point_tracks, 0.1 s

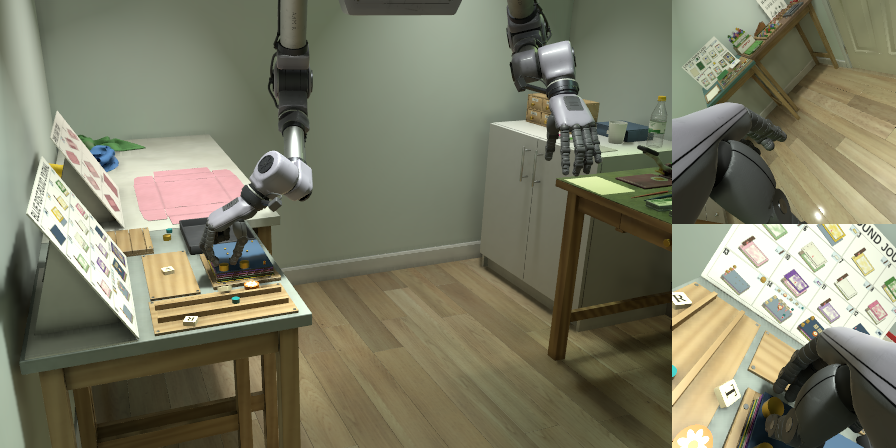R -243 77 1406, -9 94 32, -97 -1 -25, 21, tips 14 29 124, 22 65 125, 5 65 124, -12 42 59, -27 39 54. L 466 -129 1347, 0 94 34, -8 -33 94, 96, tips 15 12 123, 26 -105 124, 5 -106 125, -16 -106 122, -40 -102 103. Base. Camera 595, 0 -94 -33
0: (225.2, 205.7, 1.367)
1: (233.0, 258.2, 1.411)
2: (213.8, 258.3, 1.401)
3: (0.014, 0.029, 0.124)
4: (0.022, 0.065, 0.125)
5: (0.005, 0.065, 0.124)
6: (-0.012, 0.042, 0.059)
7: (-0.027, 0.039, 0.054)
10: (565.6, 103.2, 1.307)
11: (548.0, 154.6, 1.401)
12: (570.4, 168.2, 1.292)
13: (0.015, 0.012, 0.123)
14: (0.026, -0.105, 0.124)
15: (0.005, -0.106, 0.125)
16: (-0.016, -0.106, 0.122)
17: (-0.040, -0.102, 0.103)
base: (0.000, 0.000, 0.000)

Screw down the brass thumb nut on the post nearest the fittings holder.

0: (224.8, 206.6, 1.374)
1: (232.6, 258.3, 1.420)
2: (214.4, 260.8, 1.397)
3: (0.014, 0.028, 0.124)
6: (-0.012, 0.041, 0.064)
7: (-0.027, 0.038, 0.058)
10: (565.5, 103.2, 1.307)
11: (547.9, 154.6, 1.401)
12: (570.3, 168.2, 1.292)
